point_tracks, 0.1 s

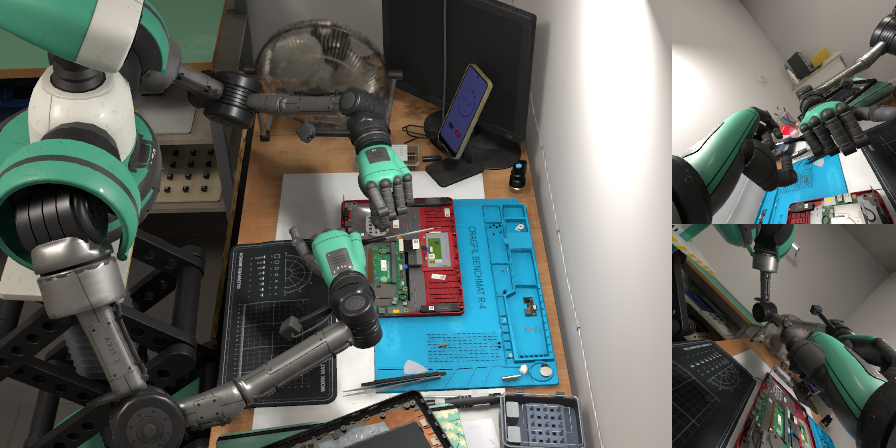R -14 52 1602, -3 5 100, -30 -95 4, 0, tips 54 100 77, 23 47 56, 5 44 53, -13 42 47, -29 41 53. L 73 13 1539, 15 98 14, -12 -12 98, 16, tips 17 -25 107, 17 -69 108, 6 -43 74, -10 -40 66, -22 -39 59. Base. Camera 1246, -6 -73 -68
0: (327.5, 254.1, 1.482)
1: (328.0, 261.0, 1.602)
2: (324.4, 249.2, 1.603)
3: (0.054, 0.100, 0.077)
4: (0.023, 0.047, 0.056)
5: (0.005, 0.044, 0.053)
6: (-0.013, 0.042, 0.047)
7: (-0.029, 0.041, 0.053)
10: (369.8, 155.5, 1.522)
11: (379.3, 229.6, 1.557)
12: (383.2, 232.6, 1.522)
13: (0.017, -0.025, 0.107)
14: (0.017, -0.069, 0.108)
15: (0.006, -0.043, 0.074)
16: (-0.010, -0.040, 0.066)
17: (-0.022, -0.039, 0.059)
base: (0.000, 0.000, 0.000)

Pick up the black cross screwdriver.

3: (0.055, 0.100, 0.077)
4: (0.023, 0.049, 0.055)
5: (0.005, 0.047, 0.052)
6: (-0.013, 0.045, 0.046)
7: (-0.029, 0.041, 0.052)
10: (372.7, 144.5, 1.513)
11: (381.2, 217.8, 1.555)
12: (385.5, 222.0, 1.520)
15: (0.006, -0.044, 0.074)
17: (-0.021, -0.039, 0.059)
